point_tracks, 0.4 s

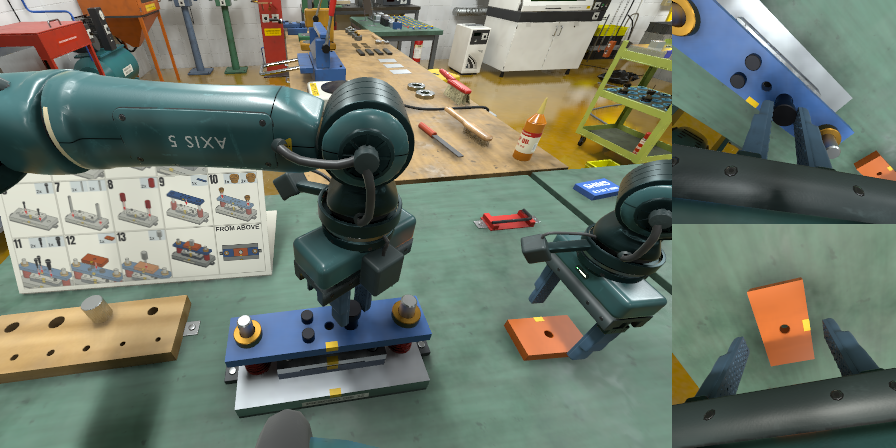R 309 136 424, 0 76 64, -10 -64 76, 76. L 18 94 350, -1 76 65, 79 -39 47, 23. Base. Head -8 40. Camera 426, 0 -77 -64
0: (606.9, 261.7, 0.347)
1: (581.8, 354.0, 0.388)
2: (536.1, 292.6, 0.460)
10: (356.7, 226.6, 0.272)
11: (364.6, 295.9, 0.360)
12: (336.1, 315.0, 0.340)
base: (0.000, 0.000, 0.000)
head: (-0.140, 0.698)

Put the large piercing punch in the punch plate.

0: (606.9, 261.8, 0.347)
1: (581.9, 354.0, 0.388)
2: (536.2, 292.6, 0.461)
10: (356.0, 234.8, 0.279)
11: (357.1, 305.7, 0.362)
12: (343.6, 314.8, 0.352)
head: (-0.138, 0.699)
